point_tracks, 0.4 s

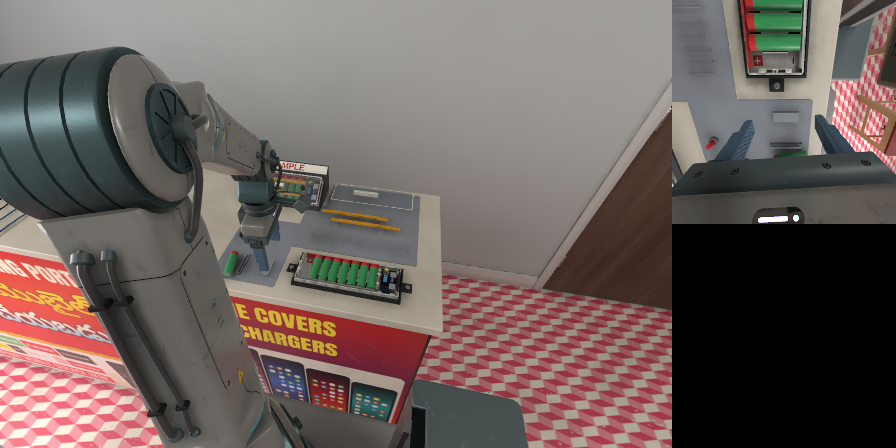R -145 57 708, 0 74 67, -13 67 -73, 80. Base. Head -77 42. Camera 583, 0 -74 -68
0: (259.9, 206.3, 0.627)
1: (274.6, 233.2, 0.745)
2: (261.8, 266.5, 0.671)
base: (0.000, 0.000, 0.000)
head: (-1.351, 0.742)

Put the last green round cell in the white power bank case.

0: (219.9, 204.6, 0.634)
1: (238.7, 231.5, 0.751)
2: (225.6, 264.5, 0.677)
